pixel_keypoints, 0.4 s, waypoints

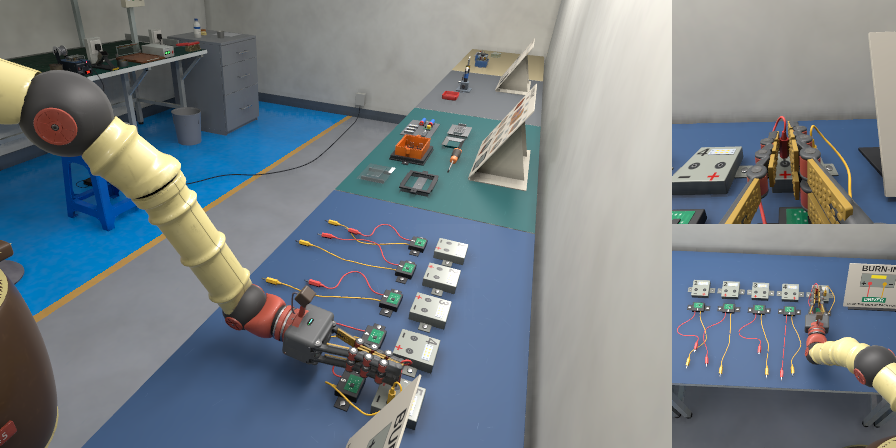R 90 235 752, 92 31 -26, -38 43 -82, 11. Base. Camera 639, 5 -86 -50

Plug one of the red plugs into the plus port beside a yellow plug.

R488672502555707497551720508 B500500500
